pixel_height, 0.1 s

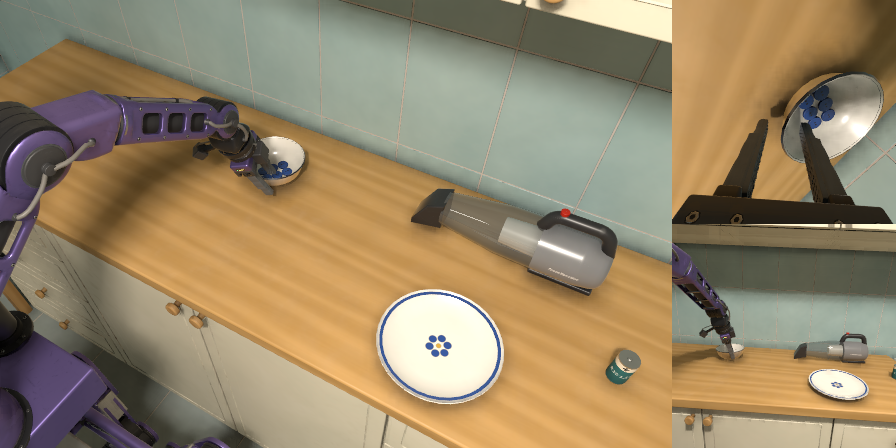R -141 822 832, 28 91 30, 7 -33 94, 38. Camera 864, 0 76 65, 100 0 0

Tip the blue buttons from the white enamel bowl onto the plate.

R269180040500500500500
